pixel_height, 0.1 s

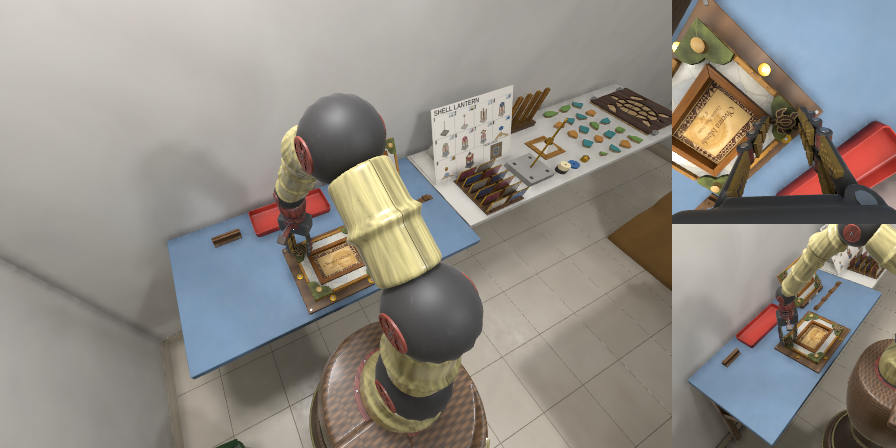R -119 841 501, 0 100 0, -95 0 31, 47. Base. Camera 899, 0 81 58, 100 0 0

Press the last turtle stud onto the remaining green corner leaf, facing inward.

R300248052500500500490 B500500500
